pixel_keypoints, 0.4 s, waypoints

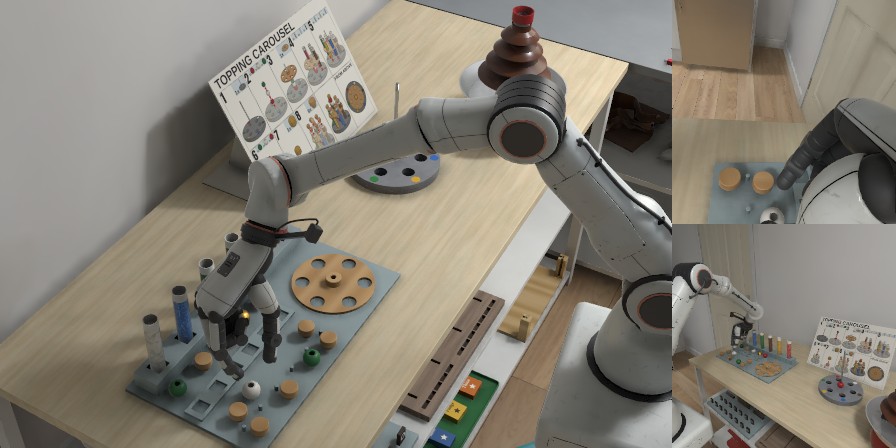R -135 220 1579, 22 90 39, -82 38 -42, 20, tips 21 37 176, 22 96 178, 9 61 106, -14 57 94, -30 56 85. Base. Camera 1290, 0 -76 -66

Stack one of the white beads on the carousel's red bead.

R395646523423732522403745523t500501500i500500500m500500500r500500500l500500500 B500500500
